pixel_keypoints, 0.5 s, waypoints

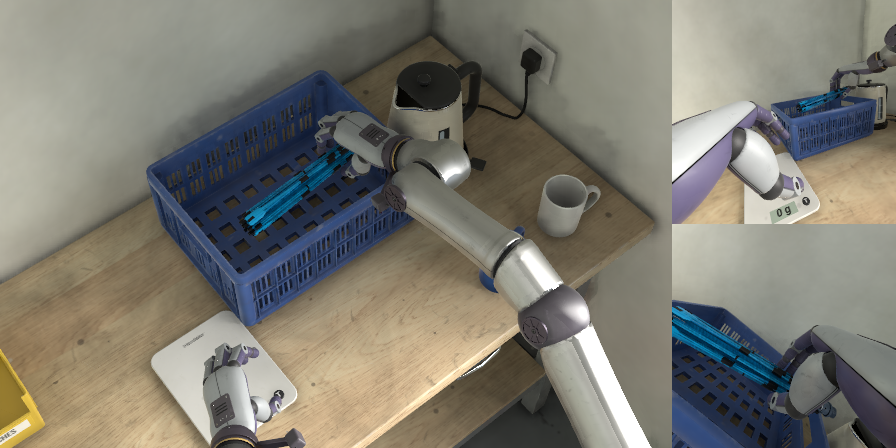R -1 -115 1647, -33 23 92, -65 -76 -4, 37, tips 17 23 137, 25 77 138, 6 76 137, -14 73 134. L -113 233 1438, 30 -3 95, 53 84 -14, 63, tips 16 -12 137, 26 -91 138, 5 -91 138, -15 -91 134. Camera 1489, -2 -58 -81

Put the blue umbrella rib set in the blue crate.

R480410541481441543464419544t503540485i498478493m500491497r501494498 L392753500439767500409692500t501501500i500499501m500500500r499499500
